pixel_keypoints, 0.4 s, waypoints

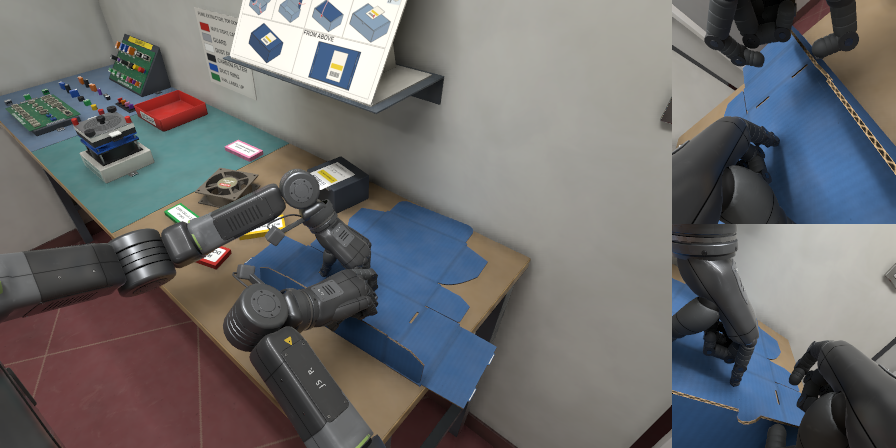R 37 146 720, 40 52 76, 72 -69 9, 27, tips 18 19 106, 16 78 107, 7 43 74, -10 40 67, -22 39 60. L 25 120 839, 7 73 68, -83 -34 44, 73, tips 16 13 123, 16 -107 123, 6 -43 75, -10 -40 66, -21 -39 60. Base. Camera 643, -3 -77 -64

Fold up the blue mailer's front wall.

R533575544537642530557613542t498496500r500500499l500500500 L508537515494586508526610517t502488503i502504502m500500500r499500500l500500500 B500500500
